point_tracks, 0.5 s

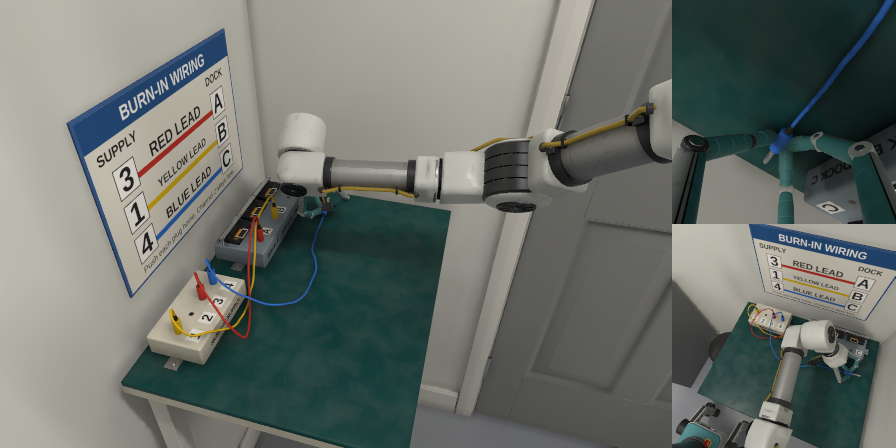R -30 -35 1132, 10 39 91, -98 -12 16, 8, tips 0 -15 199, 4 7 197, -6 6 198. Base. Camera 669, 0 -80 -60
0: (314.7, 183.6, 1.023)
1: (327.8, 208.5, 1.130)
2: (316.0, 207.1, 1.135)
3: (0.000, -0.015, 0.199)
4: (0.004, 0.007, 0.197)
5: (-0.006, 0.006, 0.198)
base: (0.000, 0.000, 0.000)

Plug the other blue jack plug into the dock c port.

0: (311.7, 191.8, 1.005)
1: (325.7, 203.4, 1.121)
2: (317.2, 202.5, 1.124)
3: (0.000, -0.004, 0.195)
4: (-0.002, -0.001, 0.194)
5: (0.000, -0.001, 0.195)
